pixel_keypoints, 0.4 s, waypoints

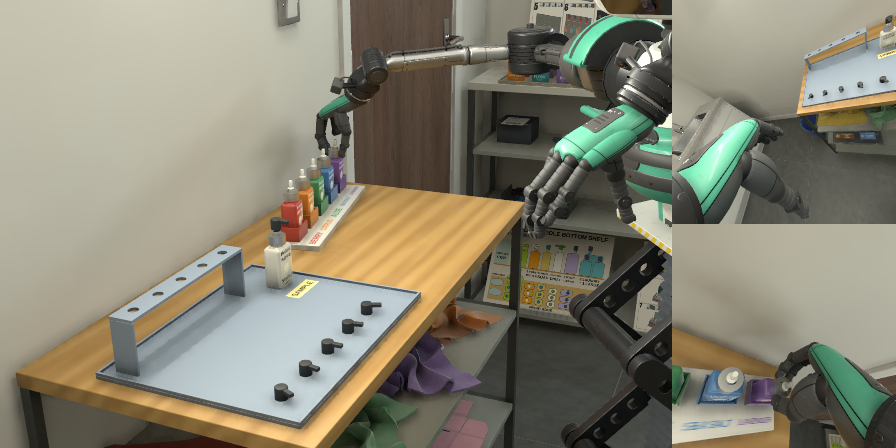R -4 -164 1995, 3 94 34, -77 -20 61, 22, tips 14 27 124, 24 63 125, 7 64 125, -10 41 57, -21 40 52. L 284 -7 1042, 3 94 34, 99 -9 14, 96, tips 15 12 123, 21 -106 124, 4 -106 125, -13 -107 122, -28 -104 102. Base. Camera 636, -3 -94 -34

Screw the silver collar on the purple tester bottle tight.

R496310499498391500496387500t503514497i499493498m500493498r500501499l500500500 L748339500788483500694496500 B500500500
